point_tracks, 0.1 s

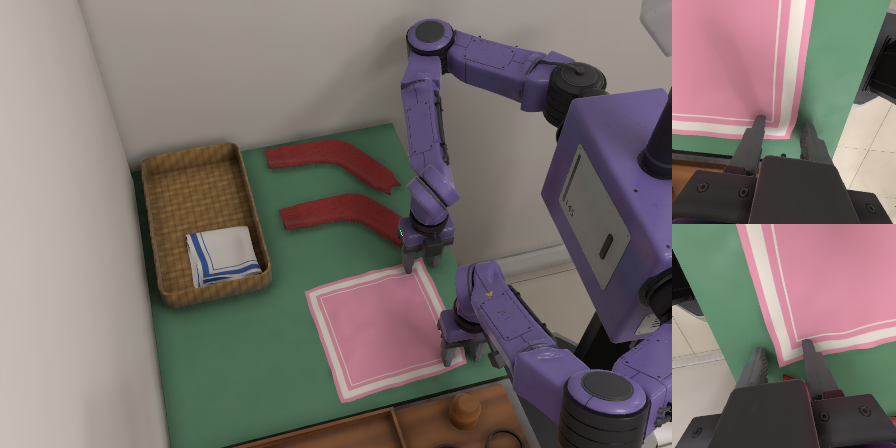R 164 74 1455, -2 62 78, -97 19 -17, 43. L 222 232 1330, -2 63 77, 98 -14 14, 44. Base. Camera 1976, 1 -62 -78
0: (426.5, 222.8, 1.361)
1: (434.9, 258.1, 1.461)
2: (404.0, 264.6, 1.450)
10: (470.9, 317.4, 1.238)
11: (476.9, 350.7, 1.335)
12: (442.6, 356.4, 1.326)
base: (0.000, 0.000, 0.000)

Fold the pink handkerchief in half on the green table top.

0: (421.4, 224.4, 1.362)
1: (428.3, 260.0, 1.460)
2: (402.2, 265.6, 1.451)
10: (465.2, 319.0, 1.238)
11: (469.4, 352.7, 1.334)
12: (440.9, 357.6, 1.327)
